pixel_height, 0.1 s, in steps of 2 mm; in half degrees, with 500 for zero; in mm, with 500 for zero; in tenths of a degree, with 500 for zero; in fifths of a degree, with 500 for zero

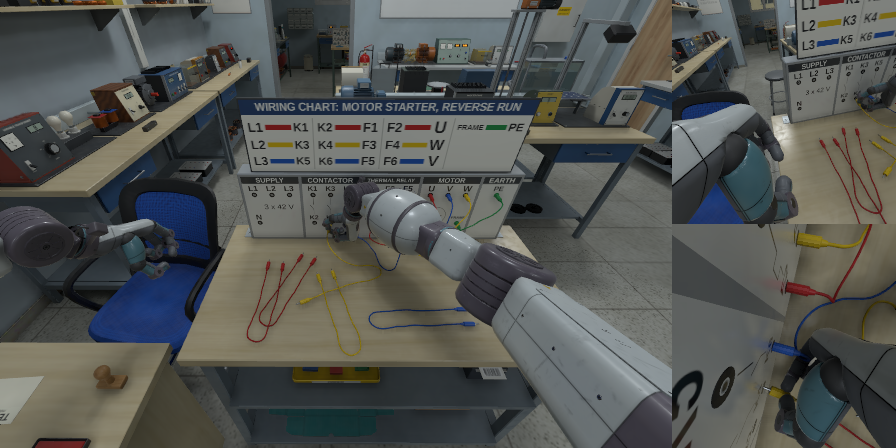R -29 652 793, -77 51 38, 52 85 -6, 0, tips 22 44 134, 27 68 137, 9 56 78. L -398 496 484, 42 91 4, 8 1 -100, 12, tips 24 -35 133, 26 -81 135, 9 -54 93. Base. Head 0 38. Camera 1520, 0 62 79, 100 0 0

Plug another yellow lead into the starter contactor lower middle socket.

R327230435500500500501t503513494i503486492m500500500 L170262512500500500501t500501500i500500500m500500499 B500500500
